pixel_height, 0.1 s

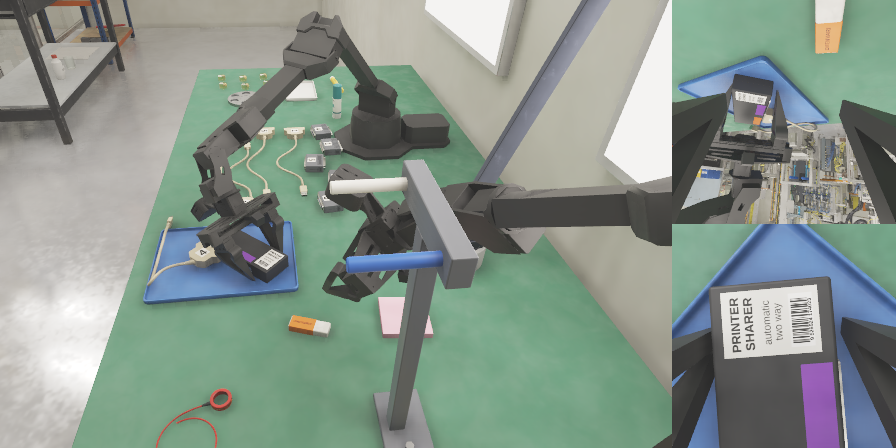R -116 535 588, 39 88 -29, -61 1 -79, 66. L 11 443 476, -59 74 32, -43 5 -90, 66. Camera 552, 1 60 80, 100 -2 0

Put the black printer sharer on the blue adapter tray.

R263263016500500500501 L337269109500500500499
